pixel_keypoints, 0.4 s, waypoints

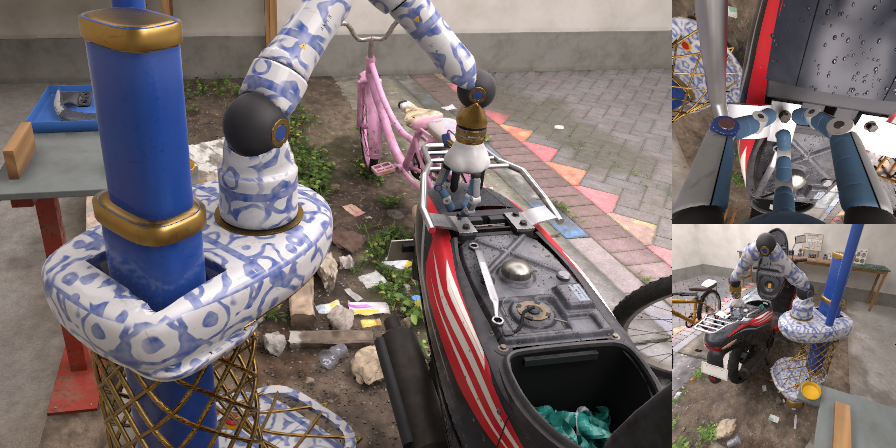R 261 -37 1393, -3 88 48, 98 11 -14, 21, tips 0 -19 147, 16 10 147, -16 9 146. Base. Camera 705, 3 -87 -49

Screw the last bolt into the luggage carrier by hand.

R630394500616479487630468513t500500500i500500500m500500500 B500500500
